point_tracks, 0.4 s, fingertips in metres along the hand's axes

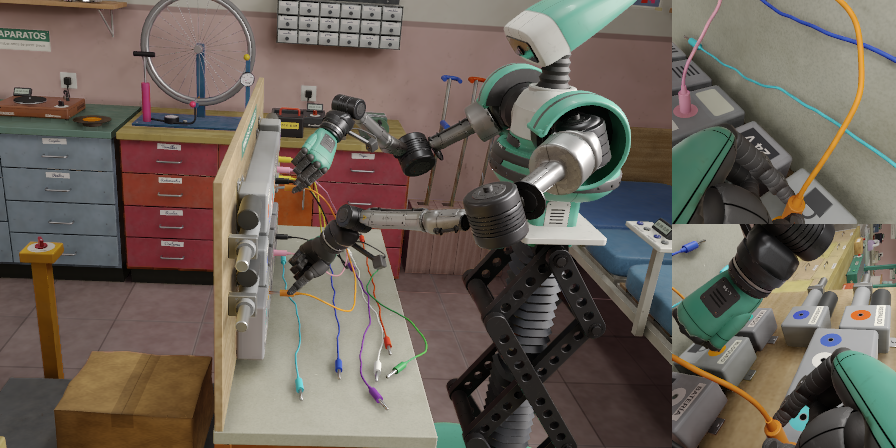R -89 -87 1493, -69 67 29, 5 44 -90, 3, tips 16 34 124, 16 60 126, 7 45 64, -10 43 57, -22 42 52. L -95 145 1441, -70 70 -11, 8 -7 -99, 2, tips 15 -35 124, 16 -59 126, 6 -45 63, -10 -42 56, -22 -41 51. Base. Camera 1590, 6 -93 -36
0: (332.1, 147.8, 1.458)
1: (296.0, 182.8, 1.503)
2: (295.9, 186.7, 1.483)
3 thumb: (0.016, 0.034, 0.124)
4 index: (0.016, 0.060, 0.126)
5 middle: (0.007, 0.045, 0.064)
6 ring: (-0.010, 0.043, 0.057)
7 little: (-0.022, 0.042, 0.052)
10: (330.2, 250.2, 1.454)
11: (291.8, 289.0, 1.430)
12: (291.7, 288.8, 1.451)
13 thumb: (0.015, -0.035, 0.124)
14 index: (0.016, -0.059, 0.126)
15 middle: (0.006, -0.045, 0.063)
16 ring: (-0.010, -0.042, 0.056)
17 little: (-0.022, -0.041, 0.051)
base: (0.000, 0.000, 0.000)

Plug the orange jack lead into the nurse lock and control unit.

0: (322.5, 147.7, 1.457)
1: (286.6, 182.9, 1.501)
2: (286.5, 186.3, 1.483)
3 thumb: (0.018, 0.055, 0.117)
4 index: (0.020, 0.039, 0.118)
7 little: (-0.021, 0.041, 0.053)
10: (320.8, 250.1, 1.452)
11: (282.1, 288.9, 1.428)
12: (282.1, 288.7, 1.448)
13 thumb: (0.020, -0.072, 0.105)
14 index: (0.024, -0.022, 0.105)
15 middle: (0.006, -0.045, 0.064)
16 ring: (-0.011, -0.042, 0.056)
17 little: (-0.021, -0.041, 0.051)
